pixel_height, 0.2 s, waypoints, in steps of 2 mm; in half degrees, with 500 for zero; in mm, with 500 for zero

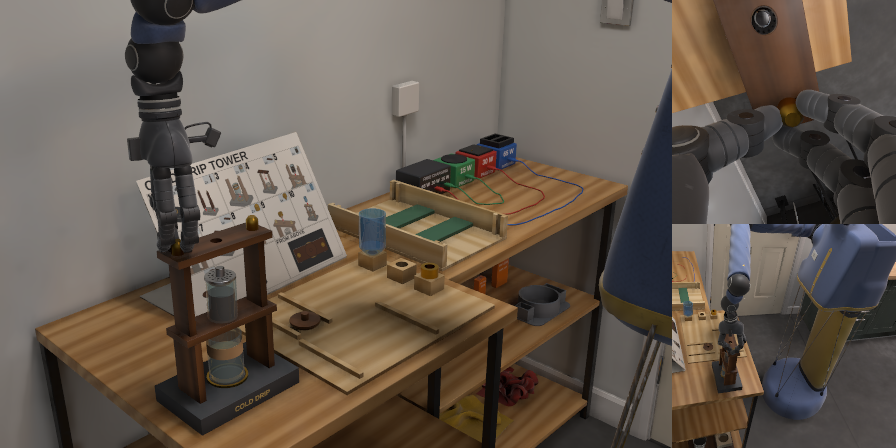R -250 478 1081, 2 99 -13, 44 -13 -89, 0, tips 0 -13 175, 15 18 177, -15 2 176. Camera 1560, -1 39 92, 100 2 0

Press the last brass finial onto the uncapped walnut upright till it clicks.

R172238540500500500499t500519490i500472486m500498499
